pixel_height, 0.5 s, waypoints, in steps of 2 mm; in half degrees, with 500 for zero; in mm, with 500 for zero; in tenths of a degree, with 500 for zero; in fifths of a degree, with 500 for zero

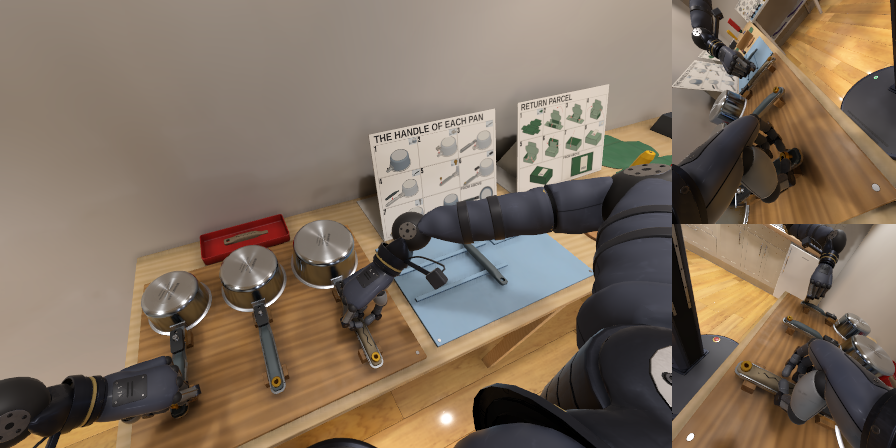R 56 561 253, 3 97 -24, -92 -7 -38, 0, tips 18 38 106, 18 57 108, 7 43 74, -10 41 66, -21 39 60. L -280 570 118, -3 99 13, -93 2 -37, 5, tips 18 -32 107, 18 -59 108, 7 -45 63, -10 -42 56, -22 -42 50. Base. Head -23 46. Camera 1403, 0 72 70, 100 0 0

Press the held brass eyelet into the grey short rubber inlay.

R362325421500500500501t500500500i500500500m500500500r500500500l500500500 L176402416508500503495t500488493i502511493m500500500r500500500l500500500 B500500500 E500500
